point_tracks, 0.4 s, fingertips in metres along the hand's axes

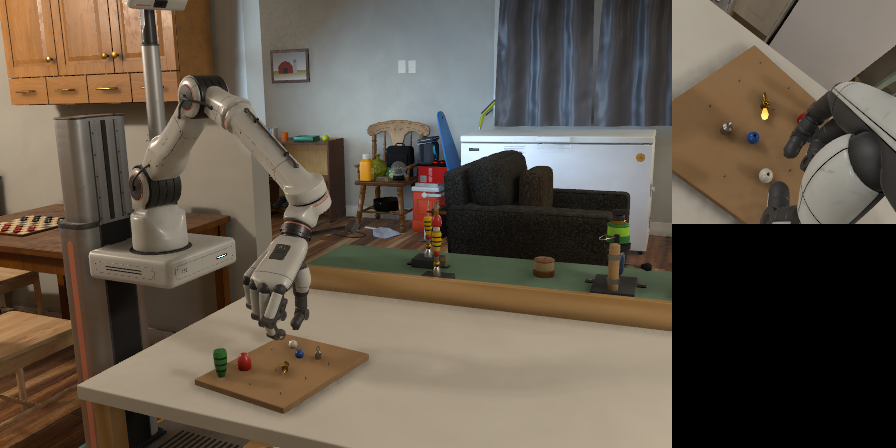R -97 220 1354, 3 97 23, -48 21 -85, 18, tips 24 39 155, 24 94 157, 9 62 105, -14 57 94, -30 55 84. Base. Camera 535, -3 -98 -21
0: (283.5, 276.0, 1.327)
1: (291.5, 330.3, 1.370)
2: (281.2, 337.0, 1.338)
3 thumb: (0.024, 0.039, 0.155)
4 index: (0.024, 0.094, 0.157)
5 middle: (0.009, 0.062, 0.105)
6 ring: (-0.014, 0.057, 0.094)
7 little: (-0.030, 0.055, 0.084)
base: (0.000, 0.000, 0.000)

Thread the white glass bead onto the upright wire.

0: (283.3, 277.1, 1.325)
1: (291.1, 331.8, 1.367)
2: (280.7, 338.4, 1.334)
6 ring: (-0.015, 0.057, 0.094)
